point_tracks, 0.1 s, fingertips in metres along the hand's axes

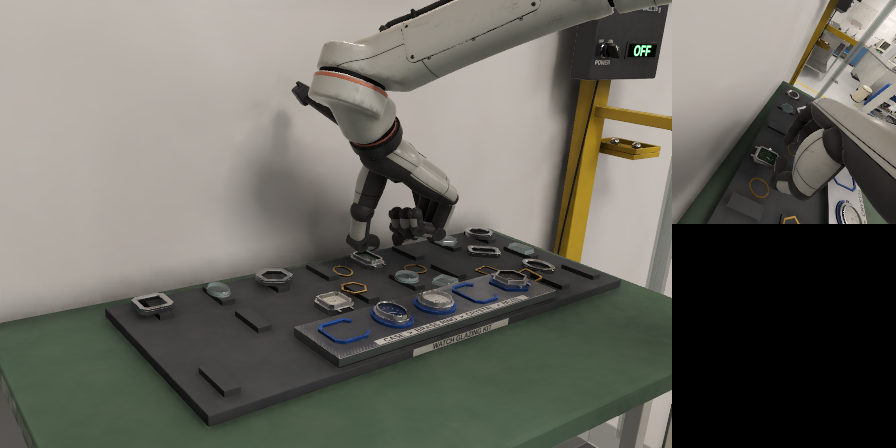R 70 36 992, -17 88 45, 81 -14 58, 13, tips 24 42 154, 25 91 156, 9 62 105, -14 57 93, -30 55 84. Base. Camera 370, 5 -95 -30
0: (402.1, 171.3, 0.939)
1: (375.2, 249.9, 0.983)
2: (393.1, 246.2, 1.002)
3 thumb: (0.024, 0.042, 0.154)
4 index: (0.025, 0.091, 0.156)
5 middle: (0.009, 0.062, 0.105)
6 ring: (-0.014, 0.057, 0.093)
7 little: (-0.030, 0.055, 0.084)
base: (0.000, 0.000, 0.000)

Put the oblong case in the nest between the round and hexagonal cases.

0: (387.7, 170.3, 0.946)
1: (359.0, 246.8, 0.992)
2: (377.8, 243.0, 1.013)
3 thumb: (0.024, 0.040, 0.155)
4 index: (0.024, 0.092, 0.156)
5 middle: (0.009, 0.062, 0.106)
6 ring: (-0.014, 0.057, 0.094)
7 little: (-0.030, 0.056, 0.085)
